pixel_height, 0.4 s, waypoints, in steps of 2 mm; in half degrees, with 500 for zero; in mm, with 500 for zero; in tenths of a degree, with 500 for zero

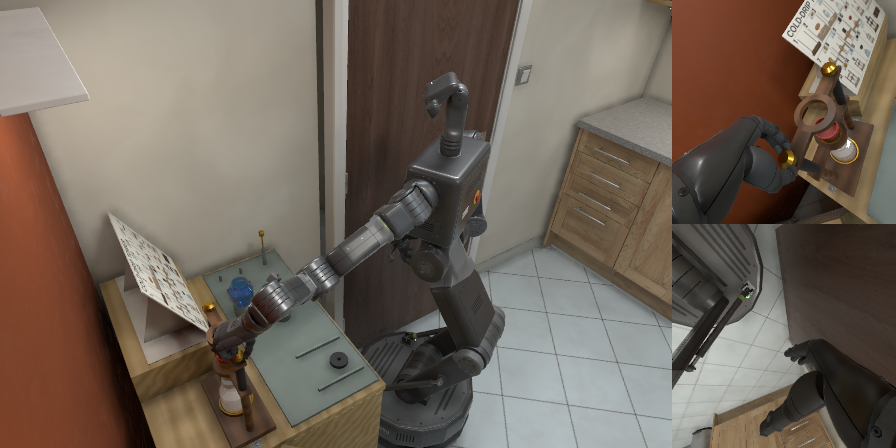R 362 1338 1554, 90 42 -9, -32 80 51, 96, tips 15 -12 123, 21 106 124, 4 106 125, -13 107 122, -28 104 102. L -230 944 760, 0 100 0, 100 -1 -8, 23, tips 16 -28 124, 23 -65 125, 6 -65 125, -10 -41 58, -22 -41 52. Base. Camera 2055, 0 59 80, 100 0 0

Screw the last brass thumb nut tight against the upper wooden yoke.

R422261359500500500500 L236353556501531501485t499495499i500502500m500501499r500499498l500499499 B500500500
